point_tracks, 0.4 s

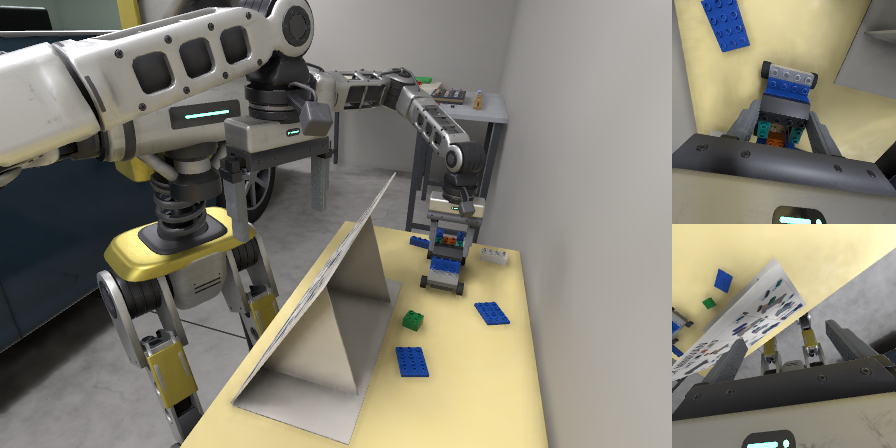R -66 -12 485, -3 89 45, -70 31 -64, 110. L 253 53 879, -3 89 45, -95 -17 27, 62. Base. Camera 532, 3 -89 -45
0: (277.8, 114.7, 0.430)
1: (320.1, 199.4, 0.526)
2: (236.2, 230.2, 0.443)
10: (456.7, 197.3, 0.825)
11: (429.2, 243.3, 0.890)
12: (466.9, 250.0, 0.868)
base: (0.000, 0.000, 0.000)

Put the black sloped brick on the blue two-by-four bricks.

0: (278.0, 114.9, 0.430)
1: (320.3, 199.5, 0.526)
2: (236.4, 230.3, 0.443)
10: (455.1, 204.7, 0.832)
11: (430.7, 250.4, 0.896)
12: (462.7, 256.2, 0.877)
